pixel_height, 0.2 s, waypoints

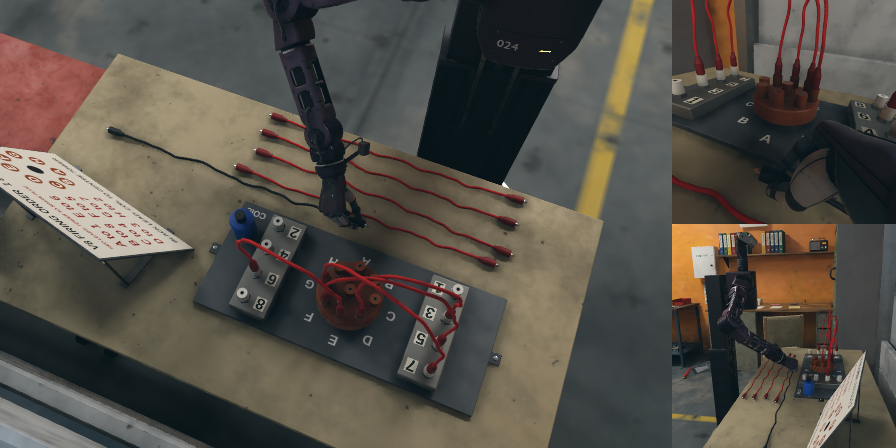R 36 1141 527, 52 83 -22, -36 -2 -93, 4, tips 12 27 105, 13 50 106, 5 37 57, -8 33 51, -18 33 46. Base. Camera 1178, 0 91 41, 100 1 0

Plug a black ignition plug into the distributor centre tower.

R355220067498492516496t503527488i505474487m500500498r500500498l500500499 B500500500
